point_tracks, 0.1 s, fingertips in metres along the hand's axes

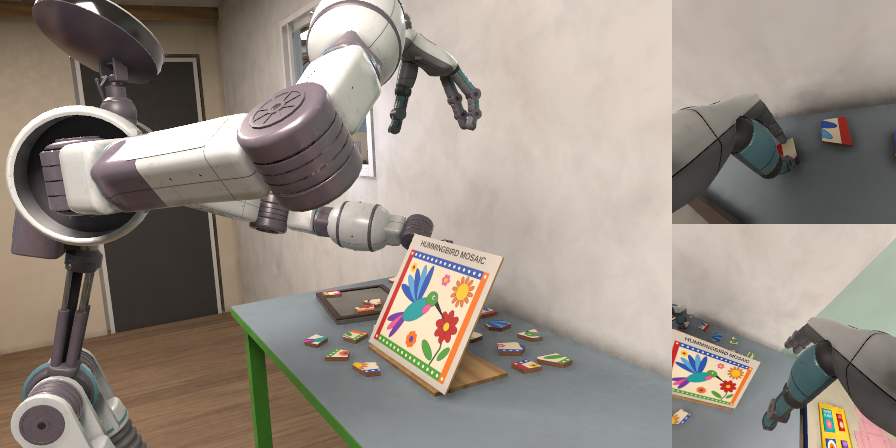R 177 -189 1037, 6 98 16, 97 -10 23, 119, tips 21 -14 152, 30 130 154, 6 130 155. L 350 225 1653, 14 99 8, -64 16 -75, 14, tips 21 -34 154, 23 -82 155, 9 -54 92. Base. Camera 538, -6 -99 -16
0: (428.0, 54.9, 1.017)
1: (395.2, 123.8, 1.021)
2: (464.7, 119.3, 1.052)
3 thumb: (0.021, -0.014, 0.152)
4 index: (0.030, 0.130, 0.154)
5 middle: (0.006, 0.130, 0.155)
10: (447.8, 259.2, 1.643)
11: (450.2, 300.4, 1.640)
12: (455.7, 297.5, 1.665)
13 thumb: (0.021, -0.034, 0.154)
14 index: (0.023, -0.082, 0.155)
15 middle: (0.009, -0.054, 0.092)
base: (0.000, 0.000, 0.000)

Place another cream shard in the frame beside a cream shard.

0: (428.3, 54.9, 1.017)
1: (395.5, 123.8, 1.021)
2: (464.9, 119.3, 1.053)
10: (447.9, 260.2, 1.643)
11: (451.4, 300.8, 1.646)
12: (454.7, 299.0, 1.661)
13 thumb: (0.021, -0.035, 0.153)
14 index: (0.024, -0.074, 0.155)
